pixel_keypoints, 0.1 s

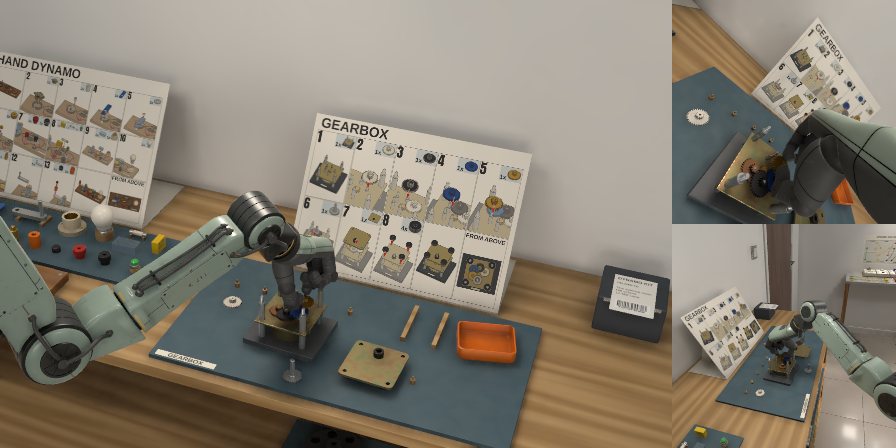R -53 130 1675, 12 86 49, 45 -49 75, 3, tips 23 41 129, 24 73 130, 8 52 90, -13 48 80. Camera 1944, 4 -85 -53

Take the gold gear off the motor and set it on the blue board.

R458522500466615501471607499t499505500i500496500m500501500r500500500
